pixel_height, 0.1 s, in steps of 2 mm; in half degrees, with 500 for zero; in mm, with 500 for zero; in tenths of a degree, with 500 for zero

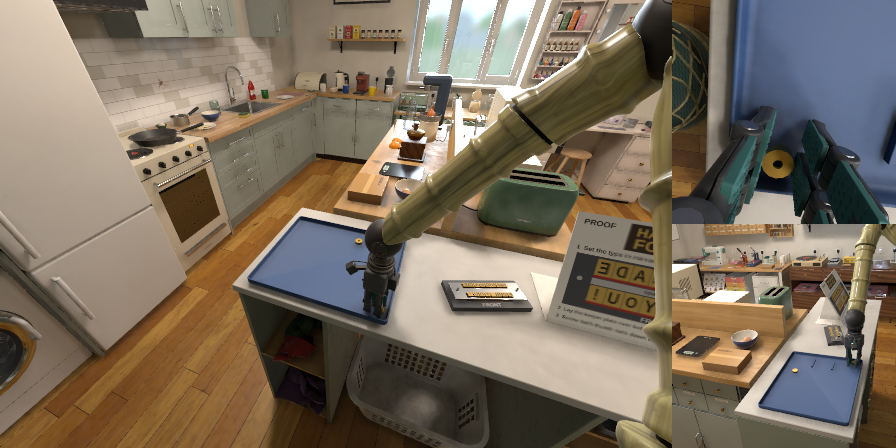R 108 599 453, 0 100 0, 49 0 87, 25. Base. Camera 1507, 0 59 81, 100 0 0

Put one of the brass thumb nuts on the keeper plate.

R375301457500500500491 B500500500
